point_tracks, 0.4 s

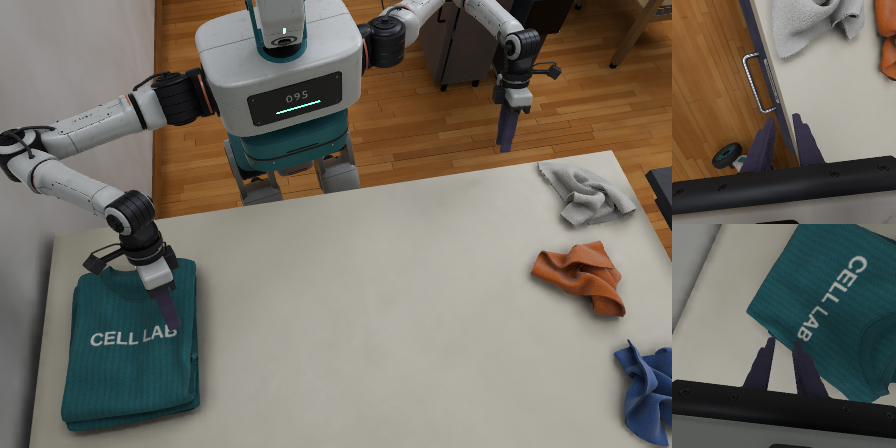R -332 187 946, 5 80 60, -54 -49 69, 28. L 439 -210 1236, 7 75 65, 2 65 -76, 28. Base. Camera 1871, -2 -46 -89
0: (152.8, 272.2, 0.874)
1: (173.3, 323.7, 0.930)
2: (166.1, 308.7, 0.963)
10: (510.5, 100.4, 1.158)
11: (505.2, 147.6, 1.218)
12: (500.0, 138.0, 1.254)
base: (0.000, 0.000, 0.000)

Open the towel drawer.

0: (153.0, 272.3, 0.874)
1: (173.4, 323.8, 0.930)
2: (166.2, 308.7, 0.963)
10: (507.2, 100.0, 1.225)
11: (505.2, 145.5, 1.279)
12: (497.5, 136.8, 1.319)
